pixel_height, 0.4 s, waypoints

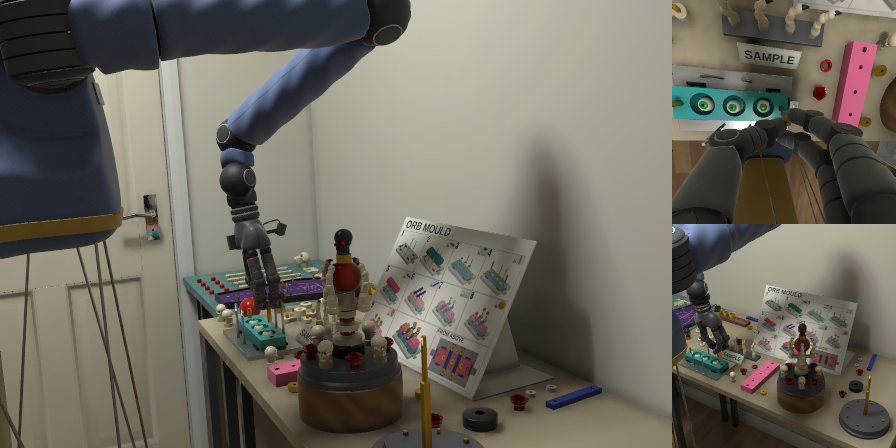R -174 386 1489, 16 98 -9, 40 -15 -90, 0, tips 0 -8 175, 15 13 178, -15 1 174. Base. Camera 505, -1 15 99, 100 5 0

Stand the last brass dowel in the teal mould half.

R261306105499502500501t500511495i500483493m500498499 B500500500
